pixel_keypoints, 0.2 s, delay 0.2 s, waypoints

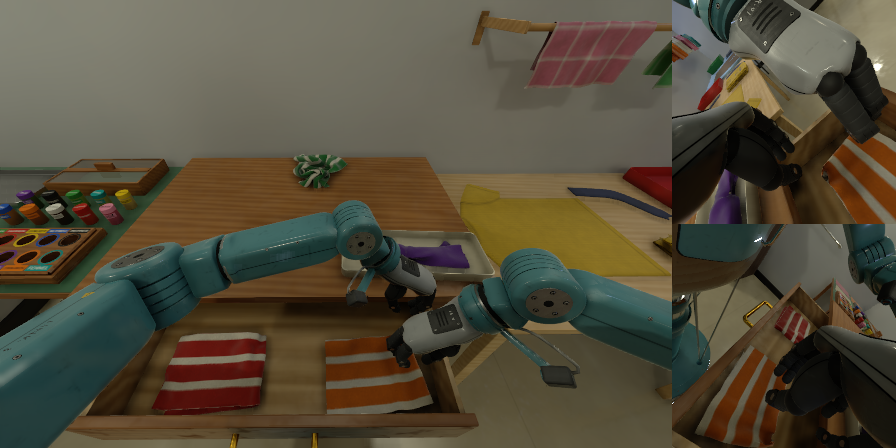R 135 225 415, -1 74 67, -100 -1 0, 20, tips 15 29 124, 21 64 125, 4 64 125. L 135 162 483, 1 74 67, -100 0 1, 16, tips 15 -31 124, 21 -63 125, 4 -62 125. Base. Head 0 42. Camera 1308, 0 -74 -67

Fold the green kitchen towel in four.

R599649500591699500565698500t500500500i500500500m500502500 L581567501556622501578622501t500501500i500499500m500499500 B500550500 E500502
